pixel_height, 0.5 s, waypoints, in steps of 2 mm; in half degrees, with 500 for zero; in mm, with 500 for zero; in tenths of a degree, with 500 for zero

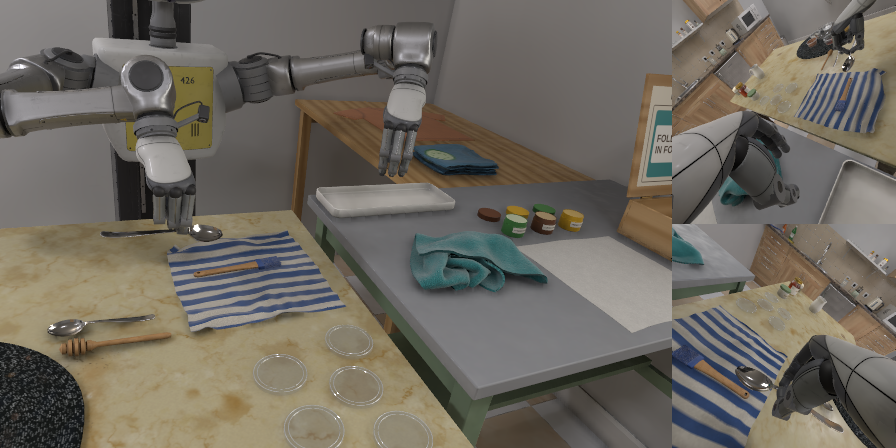R -207 392 721, -1 100 1, 49 1 -87, 0, tips 18 43 122, 20 57 124, 7 47 73, -11 44 65. L 140 305 931, 1 100 8, 11 -9 99, 48, tips 13 -19 134, 25 -82 135, 7 -83 135, -11 -83 132. Base. Camera 1245, 6 44 90, 99 -13 0

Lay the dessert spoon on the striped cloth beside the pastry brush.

R253234421499503500500t500504498i501496498m500500500r500500500 L387161470500500500501t500500500i500500500m500500500r500500500 B500500500
